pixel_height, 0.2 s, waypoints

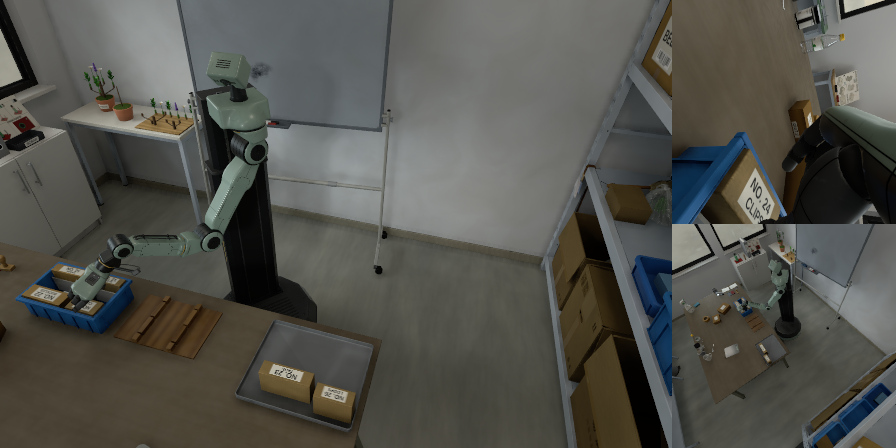R -901 1187 1035, -59 79 17, -28 0 -96, 39, tips 19 15 149, 20 96 150, 8 52 87, -13 48 78. Base. Camera 1334, 1 62 79, 100 -2 0

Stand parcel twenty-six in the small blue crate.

R093302151499501496501t500501500i500501500m500500503r500500502 B500500500
